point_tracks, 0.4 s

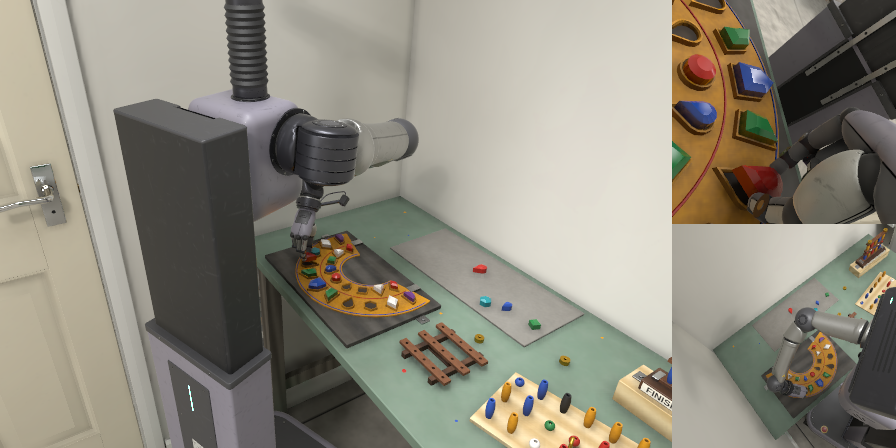R -77 78 1333, 0 87 49, -33 46 -82, 11, tips 13 23 104, 13 53 105, 6 38 53, -9 36 46. Base. Camera 1527, 1 -87 -49
0: (304.1, 212.2, 1.274)
1: (307.5, 250.3, 1.346)
2: (303.0, 256.4, 1.320)
3: (0.013, 0.023, 0.104)
4: (0.013, 0.053, 0.105)
5: (0.006, 0.038, 0.053)
6: (-0.009, 0.036, 0.046)
base: (0.000, 0.000, 0.000)

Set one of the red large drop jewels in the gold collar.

0: (304.0, 215.9, 1.280)
1: (306.8, 254.9, 1.346)
2: (303.9, 258.9, 1.330)
3: (0.014, 0.034, 0.101)
4: (0.015, 0.042, 0.102)
6: (-0.008, 0.036, 0.046)
